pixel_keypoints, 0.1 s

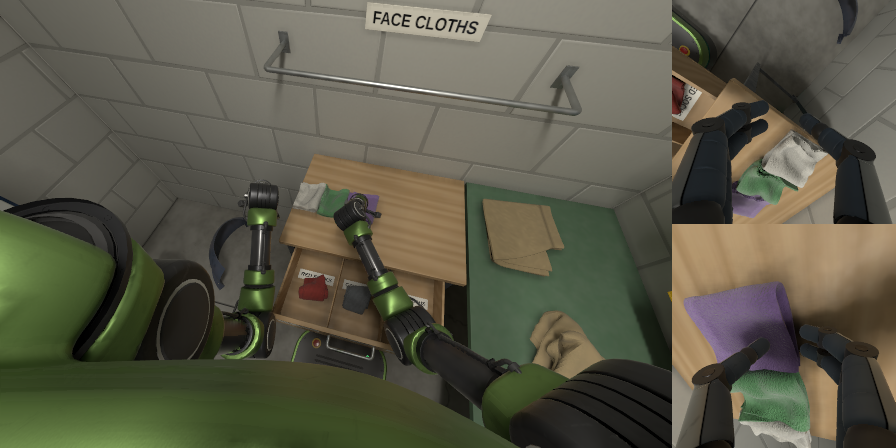R 85 -27 932, 9 27 96, -33 92 -23, 33, tips 0 -24 145, 12 25 146, -12 25 146. L -239 -54 874, -6 36 93, -40 -87 31, 34, tips 0 26 146, 12 -25 147, -12 -25 147. Base. Head 14 60. Camera 1637, 0 -50 -87

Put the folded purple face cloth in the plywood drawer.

R520474510523478510518500508t500496501i500501501m500502501 L427453500t500500500i500500500m500500500
